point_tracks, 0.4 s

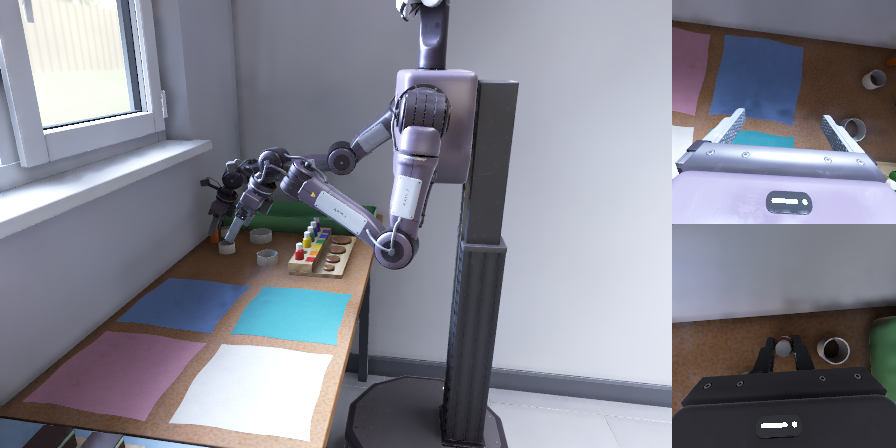R -419 22 1649, -40 84 36, 16 -32 93, 25. L -253 13 1251, -49 79 36, 15 -33 93, 110. Base. Camera 606, 1 -95 -33
0: (224.0, 199.3, 1.605)
1: (210.2, 231.5, 1.628)
2: (215.4, 227.2, 1.670)
10: (258.0, 190.2, 1.208)
11: (245.9, 219.8, 1.311)
12: (228.9, 236.7, 1.190)
base: (0.000, 0.000, 0.000)

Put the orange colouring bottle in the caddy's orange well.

0: (229.4, 185.4, 1.576)
1: (215.3, 218.2, 1.599)
2: (220.1, 214.4, 1.639)
10: (258.1, 190.1, 1.208)
11: (246.0, 219.7, 1.311)
12: (229.0, 236.5, 1.190)
